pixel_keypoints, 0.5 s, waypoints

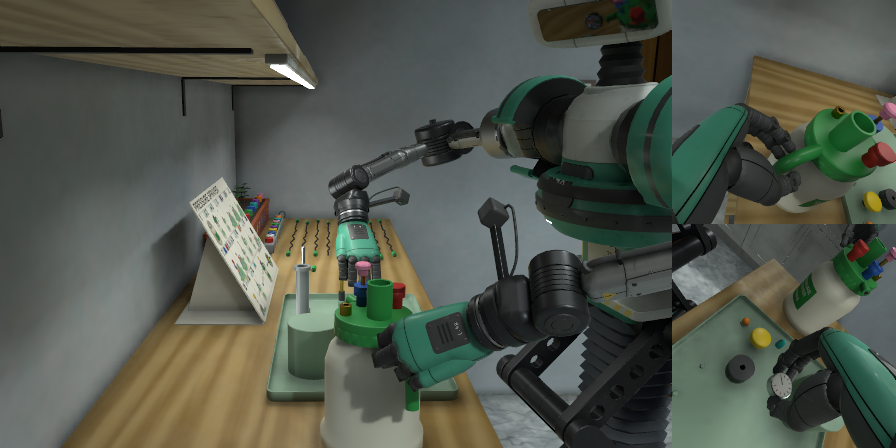R 55 133 1116, 0 98 21, 15 20 -97, 22, tips 15 28 124, 24 66 125, 6 66 125, -10 42 56, -22 42 51. L 89 151 737, -8 40 91, 96 -20 17, 21, tips 15 -29 125, 24 -64 125, 6 -65 125, -10 -40 66, -21 -39 60. Base. Camera 474, 1 -98 -20

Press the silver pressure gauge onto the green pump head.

R495471318493581318494589326t502513496i499493498m500495498r500500500l501499501 L593647500587678500556690500t499500500i500500500r500500499l500500500 B500500500
